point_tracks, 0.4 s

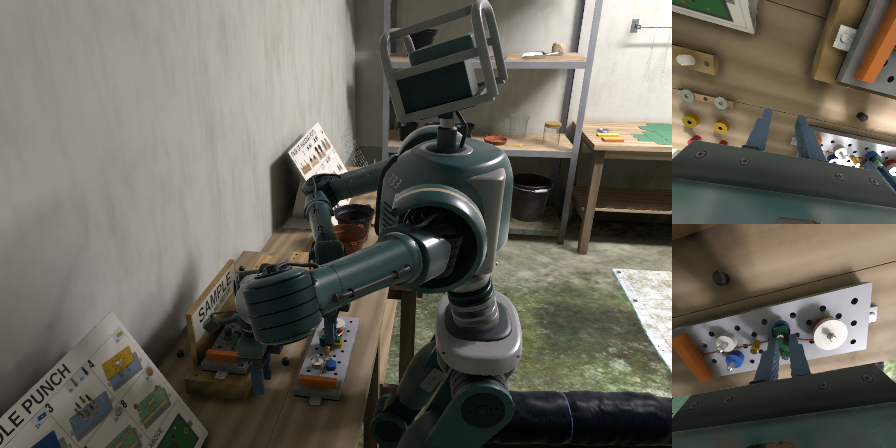R -12 258 1244, 2 91 40, 19 -40 90, 15. L -143 304 1046, 2 92 40, 18 -39 90, 33. Base. Camera 781, -2 -92 -40
0: (328.8, 289.5, 1.196)
1: (328.4, 338.9, 1.229)
2: (331.4, 330.1, 1.260)
10: (256.7, 327.6, 0.998)
11: (265.6, 370.8, 1.070)
12: (257.2, 388.7, 1.022)
base: (0.000, 0.000, 0.000)

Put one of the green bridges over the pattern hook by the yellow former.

0: (328.9, 289.6, 1.196)
1: (327.4, 341.7, 1.219)
2: (332.2, 327.5, 1.269)
10: (256.7, 327.5, 0.998)
11: (265.6, 370.7, 1.070)
12: (257.2, 388.6, 1.022)
